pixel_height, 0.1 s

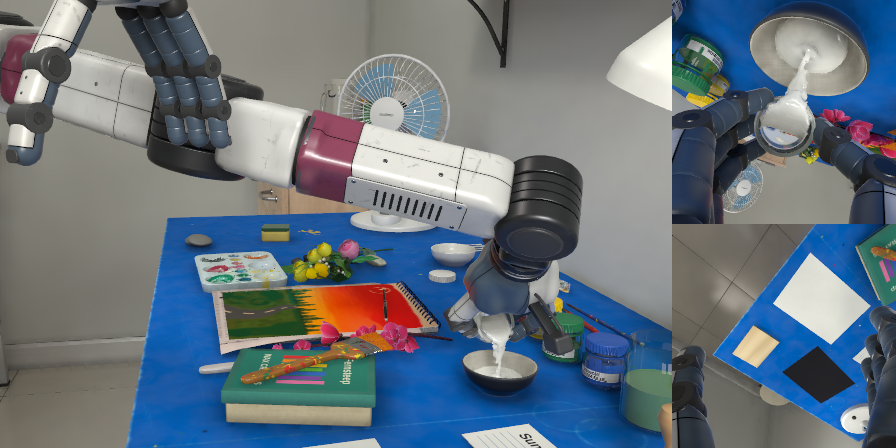R -148 40 493, 0 100 0, 56 0 83, 126, tips 0 -75 145, 23 74 147, 0 74 147, -23 74 147. L 185 275 773, 2 70 72, -94 25 -21, 37, tips 0 28 145, 23 -17 146, 0 -26 146, -23 -19 147. Camera 351, 0 21 98, 100 -1 0

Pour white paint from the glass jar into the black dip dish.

R122131311 L493318076500500500485t500488497i500506498m500506499r500508498
